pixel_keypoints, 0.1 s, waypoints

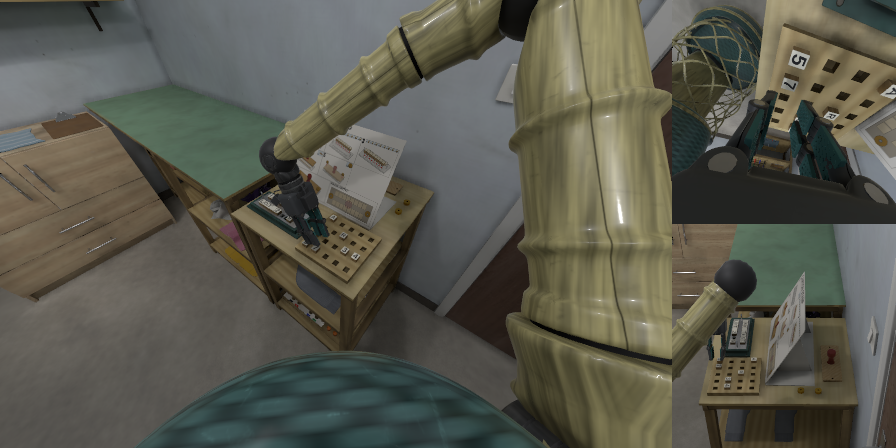R -57 30 633, 33 81 47, 60 -57 56, 29. Head -5 46. Camera 566, 0 -70 -71

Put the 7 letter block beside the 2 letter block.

R464470520475531517487516516 E502500
